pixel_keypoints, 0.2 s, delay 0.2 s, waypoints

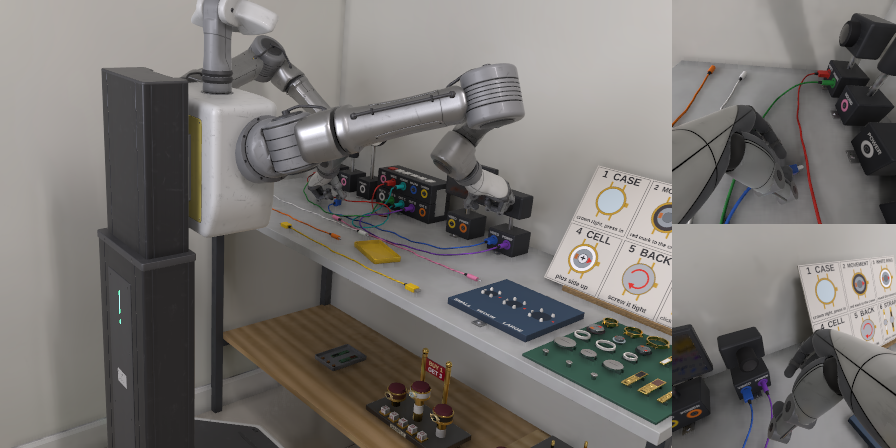R 368 -38 1773, 1 59 81, 99 9 -8, 22, tips 15 24 122, 17 77 124, 7 47 80, -11 44 71. L 0 -76 2212, 45 66 60, 78 3 -62, 3, tips 18 -37 120, 18 -67 124, 7 -47 80, -11 -44 71. Base. Camera 655, 6 -95 -32

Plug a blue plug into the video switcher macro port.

R657429501642474500656477501t500500500m500500500r500500500 L482424500504465499496465502t499506504i499500500m500500500r500500500 B500501500
